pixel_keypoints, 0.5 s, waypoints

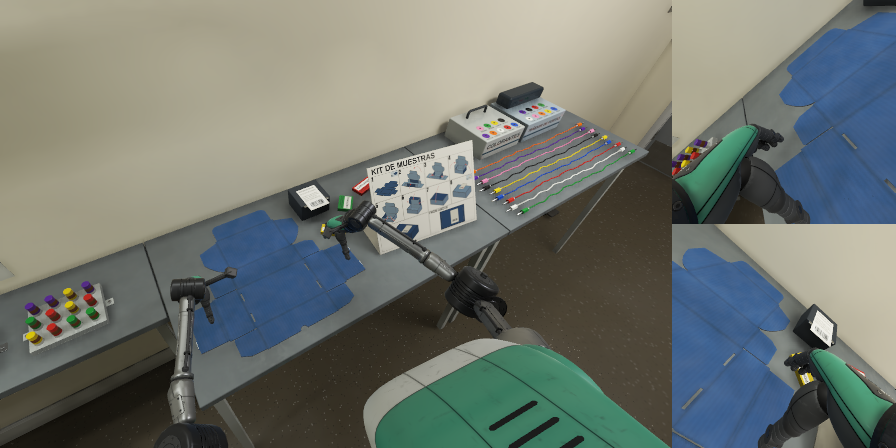R 3 68 1136, 2 74 67, -57 -55 61, 96, tips 15 -12 123, 21 106 124, 4 106 125, -13 107 122, -28 104 102. L -372 227 1000, 2 74 67, 53 56 -63, 96, tips 15 12 123, 21 -106 124, 4 -106 125, -13 -107 122, -28 -104 102. Base. Camera 1752, 3 -68 -73

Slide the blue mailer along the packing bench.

R494495527505551526486520525t500500500i500500500r500500500 L356578499 B501500500
